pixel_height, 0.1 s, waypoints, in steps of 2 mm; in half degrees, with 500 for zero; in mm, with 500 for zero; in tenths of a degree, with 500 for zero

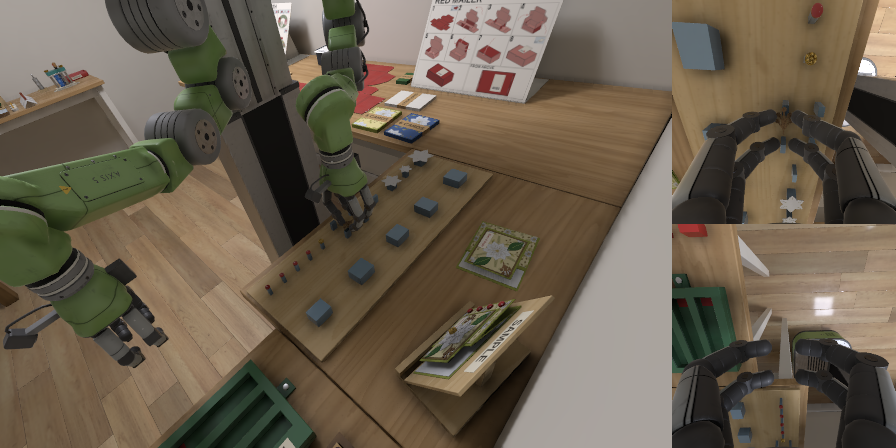R -367 402 242, 2 100 3, -71 0 70, 22, tips 18 -19 131, 18 19 130, -18 19 131, -18 -19 130. L -49 462 518, 3 100 3, -74 0 68, 15, tips 18 15 147, 18 -16 147, -18 -12 147, -18 13 146. Base. Camera 1312, -12 67 73, 98 18 0

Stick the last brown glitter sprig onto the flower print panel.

R145337455500500500499t500499500i500500500m500500499r500500500 L368213431500544500496t500498500i500503500m500500500r500499501 B500499500
